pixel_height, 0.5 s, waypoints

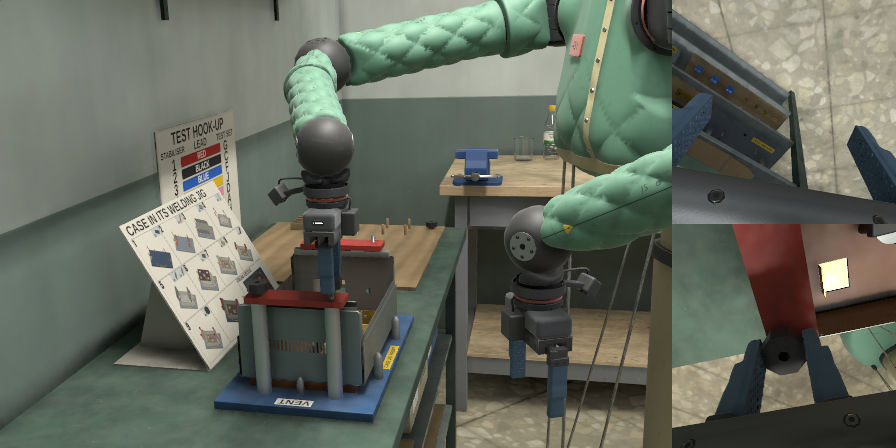R -23 373 1125, 0 100 0, 24 0 97, 31. L 252 481 961, 0 100 0, 18 0 -98, 110. Base. Camera 583, -1 24 97, 100 4 0

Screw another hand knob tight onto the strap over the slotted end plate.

R330285203500500500490 L534386102500500500500 B500500500
